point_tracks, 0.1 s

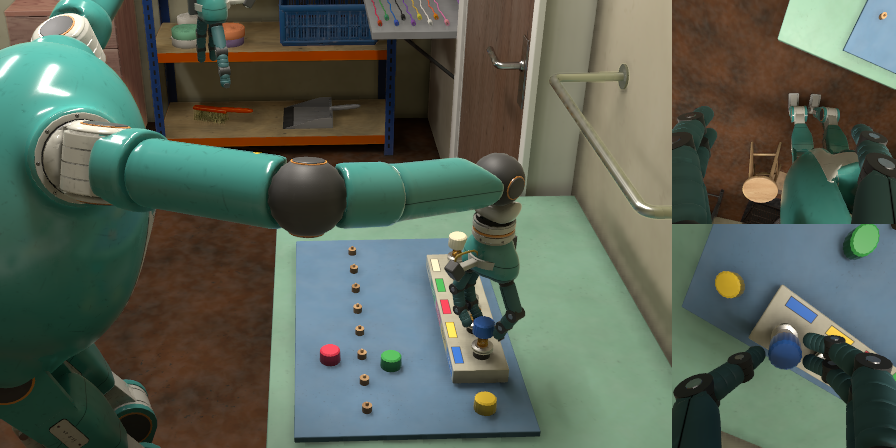R 220 145 1349, 1 88 48, -63 -37 68, 35, tips 0 -27 145, 12 26 147, -12 26 147. L -222 -292 1690, 0 87 49, 33 46 -82, 126, tips 0 75 145, 12 -74 147, -12 -74 147. Base. Camera 880, 0 -87 -49
0: (490.7, 251.2, 1.291)
1: (498.8, 329.8, 1.330)
2: (470.8, 313.2, 1.368)
3: (0.000, -0.027, 0.145)
4: (0.012, 0.026, 0.147)
5: (-0.012, 0.026, 0.147)
10: (210.4, 0.7, 1.632)
11: (224.2, 78.1, 1.630)
12: (206.3, 53.1, 1.750)
13: (0.000, 0.075, 0.145)
14: (0.012, -0.074, 0.147)
15: (-0.012, -0.074, 0.147)
base: (0.000, 0.000, 0.000)

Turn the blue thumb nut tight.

0: (490.5, 251.3, 1.291)
1: (503.0, 325.6, 1.339)
2: (466.5, 317.2, 1.359)
3: (0.000, -0.026, 0.145)
5: (-0.012, 0.026, 0.146)
10: (210.4, 0.8, 1.632)
11: (224.2, 78.2, 1.630)
12: (206.3, 53.1, 1.750)
